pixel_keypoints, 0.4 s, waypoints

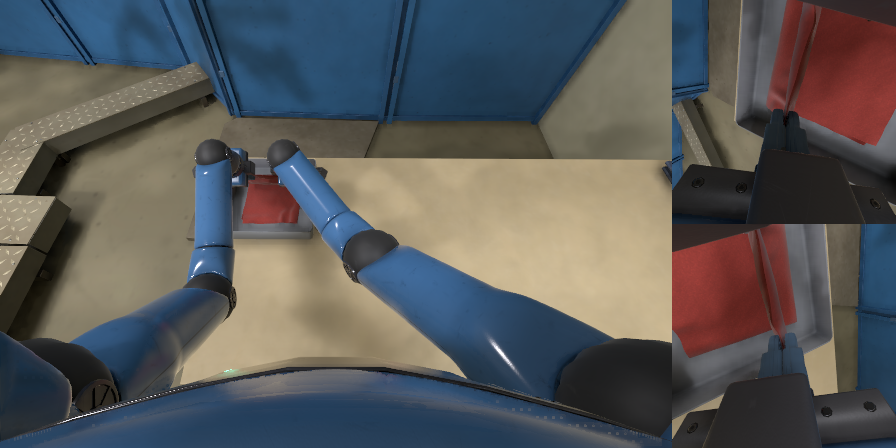R -132 -144 912, -7 3 100, 3 -100 3, 5. L -257 -145 913, 7 3 100, 0 100 -3, 4. Base. Head 0 60. Camera 1634, 0 -50 -87

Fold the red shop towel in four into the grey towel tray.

R451433514455455511456439513 L399433514414455511414439513 B500500500 E499500
